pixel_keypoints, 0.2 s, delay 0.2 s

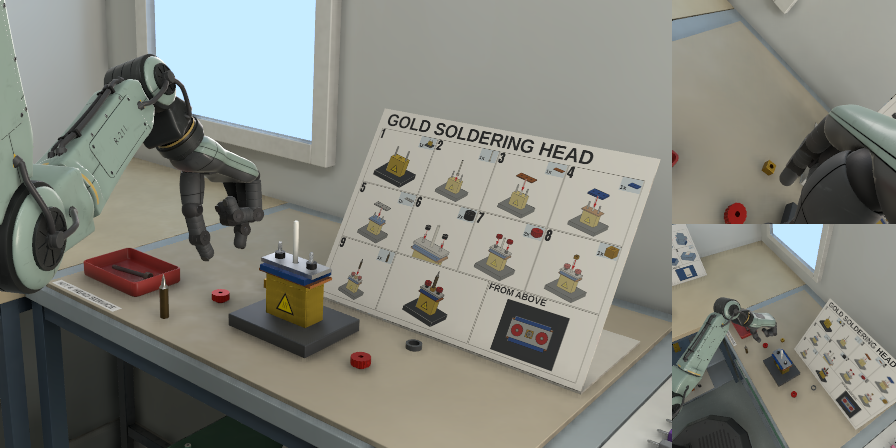R -160 26 1198, 8 97 23, 64 -22 73, 26, tips 19 25 149, 19 88 150, 8 52 90, -13 49 79. Camera 1360, 4 -95 -32

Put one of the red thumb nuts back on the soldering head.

R376423507374552510396541507t500503500i500496500m500500501r500500501
